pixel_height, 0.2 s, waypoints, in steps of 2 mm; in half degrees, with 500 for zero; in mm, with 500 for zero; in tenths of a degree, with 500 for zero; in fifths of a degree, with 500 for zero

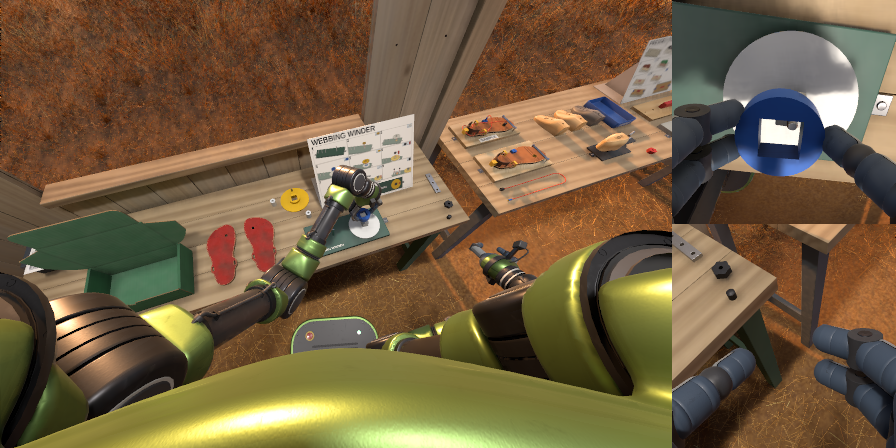R 459 644 253, 36 65 67, 88 0 -47, 34, tips 0 -26 145, 12 25 146, -12 25 146. L 103 729 433, 0 100 0, 93 0 36, 44, tips 0 30 145, 12 -31 147, -12 -32 147. Base. Head -4 62. Camera 1635, 0 88 47, 100 0 0

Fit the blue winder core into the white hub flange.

R488249496499499500500t500500500i500501500m500500500 L365216440500501500486t500484496i500514497m500514496 B500501500 E499500
